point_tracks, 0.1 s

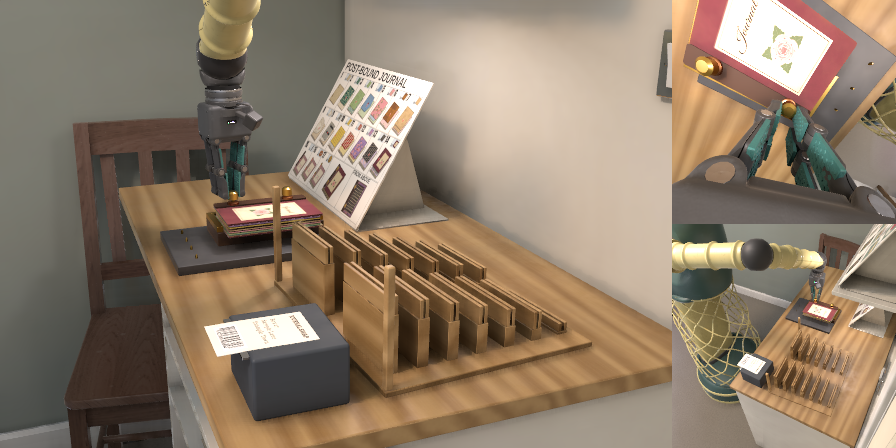R -192 -69 1375, 0 95 31, -84 17 -51, 18. Base. Camera 463, 0 -95 -31
0: (223.7, 117.3, 1.338)
1: (236.5, 182.8, 1.385)
2: (217.0, 185.9, 1.365)
base: (0.000, 0.000, 0.000)

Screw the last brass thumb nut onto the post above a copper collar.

0: (223.5, 117.9, 1.338)
1: (238.9, 183.0, 1.388)
2: (214.1, 186.8, 1.364)
